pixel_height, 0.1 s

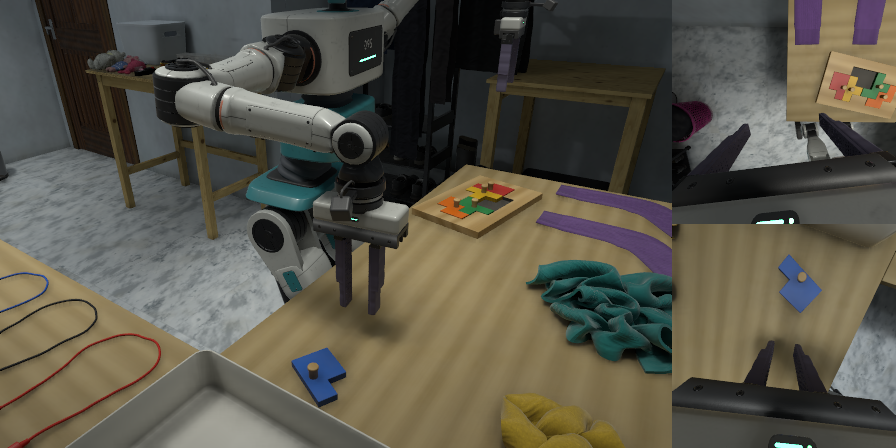R 31 443 618, 1 100 0, -89 0 45, 36. L 459 257 1359, 0 100 0, -43 0 -90, 128. Base. Camera 504, -1 45 89, 100 1 0

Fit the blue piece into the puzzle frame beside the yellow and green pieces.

R339322058499502501500 L504081248 B500500500
